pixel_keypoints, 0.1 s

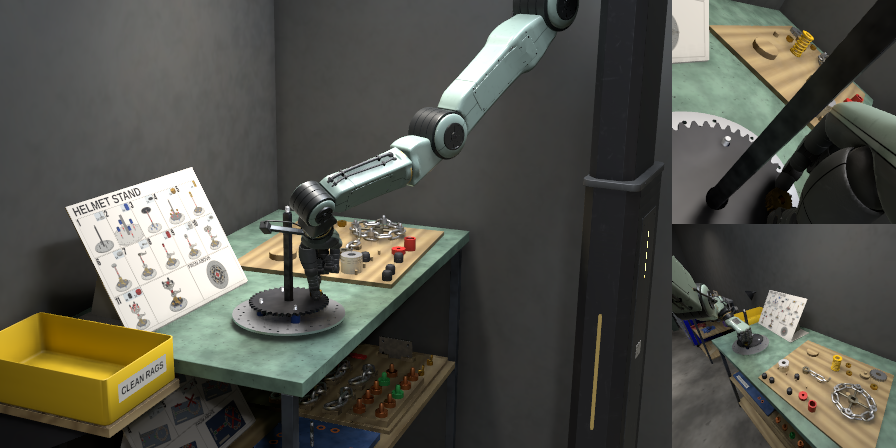R -44 138 2080, 1 95 32, 15 -32 93, 7, tips 14 38 148, 21 76 149, 8 53 77, -13 50 69. Camera 763, 0 -96 -27

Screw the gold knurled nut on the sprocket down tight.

R480516500480597502481592499t499502499i502499500m500500500r500499501
